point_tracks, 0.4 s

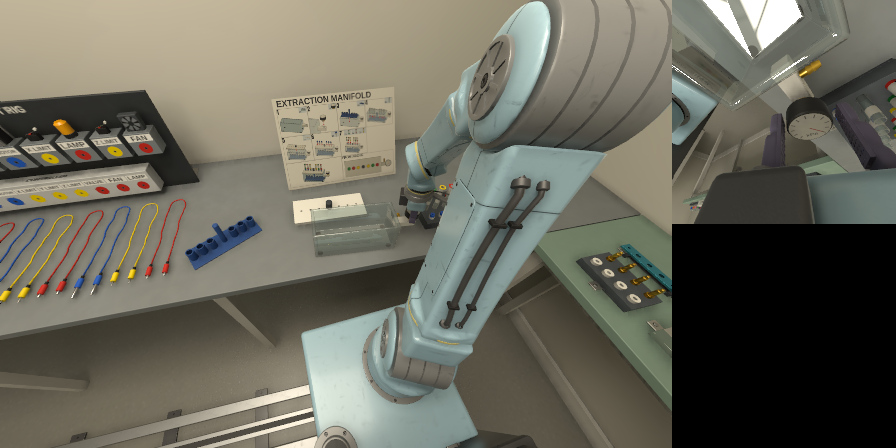R 213 -17 649, 10 64 77, 25 -76 60, 52. Base. Head -15 52. Camera 608, 0 -62 -79
0: (419.4, 183.8, 0.557)
1: (410.9, 226.7, 0.627)
2: (412.2, 207.5, 0.670)
base: (0.000, 0.000, 0.000)
head: (-0.262, 0.906)

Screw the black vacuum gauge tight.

0: (429.1, 184.8, 0.555)
1: (423.4, 226.5, 0.629)
2: (410.0, 207.7, 0.671)
